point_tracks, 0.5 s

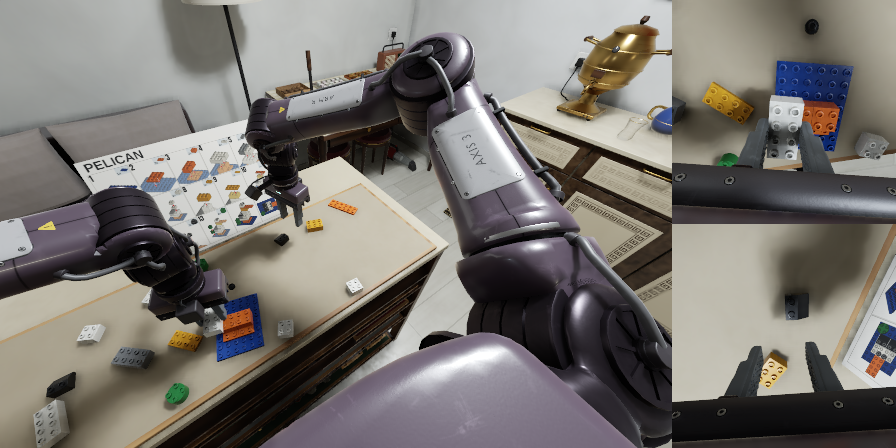R -123 -18 680, 0 68 73, -82 -42 39, 44. L -252 187 500, -1 68 73, 95 -22 22, 31. Base. Camera 580, 0 -68 -73
0: (283.9, 181.7, 0.592)
1: (299.2, 221.5, 0.668)
2: (281.9, 211.9, 0.693)
10: (184.7, 286.1, 0.413)
11: (223.7, 311.7, 0.506)
12: (197.2, 319.2, 0.495)
base: (0.000, 0.000, 0.000)

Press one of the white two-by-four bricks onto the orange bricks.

0: (283.7, 181.8, 0.592)
1: (299.0, 221.6, 0.668)
2: (281.7, 212.0, 0.692)
10: (200.0, 286.4, 0.423)
11: (228.2, 313.6, 0.513)
12: (218.1, 316.7, 0.509)
